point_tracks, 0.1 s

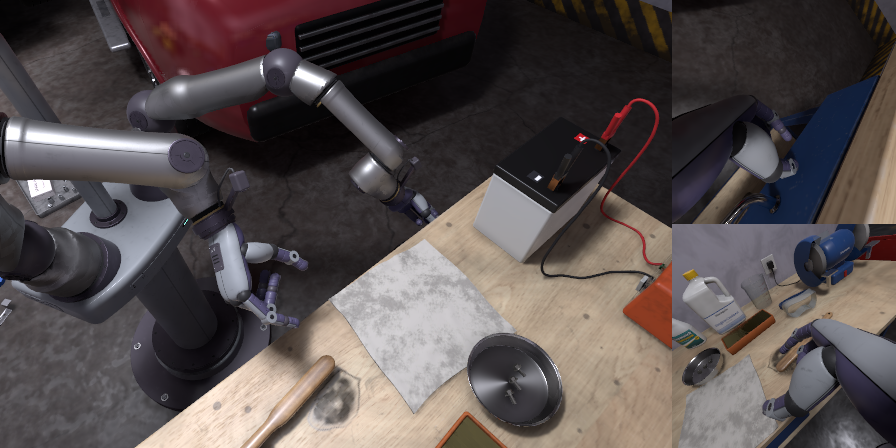R -67 108 673, 77 38 50, -17 89 -42, 47, tips 16 3 137, 27 98 138, 6 36 99, -11 31 88. L 258 2 1075, 73 68 6, -11 21 -97, 11, tips 16 -28 137, 25 -74 138, 6 -36 99, -11 -31 88. Camera 1654, -2 -60 -80
0: (223.3, 266.6, 0.612)
1: (296.9, 271.9, 0.687)
2: (287.9, 313.1, 0.659)
3: (0.016, 0.003, 0.137)
4: (0.027, 0.098, 0.138)
5: (0.006, 0.036, 0.099)
6: (-0.011, 0.031, 0.088)
10: (403.3, 191.2, 1.068)
11: (438.7, 225.0, 1.060)
12: (437.2, 222.4, 1.090)
13: (0.016, -0.028, 0.137)
14: (0.025, -0.074, 0.138)
15: (0.006, -0.036, 0.099)
16: (-0.011, -0.031, 0.088)

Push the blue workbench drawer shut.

0: (214.1, 263.3, 0.612)
1: (290.0, 265.0, 0.690)
2: (276.8, 317.1, 0.655)
3: (0.016, -0.011, 0.136)
4: (0.028, 0.112, 0.138)
5: (0.005, 0.036, 0.099)
10: (410.8, 195.3, 1.060)
11: (445.6, 230.9, 1.047)
12: (444.1, 227.6, 1.083)
13: (0.015, -0.022, 0.138)
15: (0.005, -0.036, 0.099)
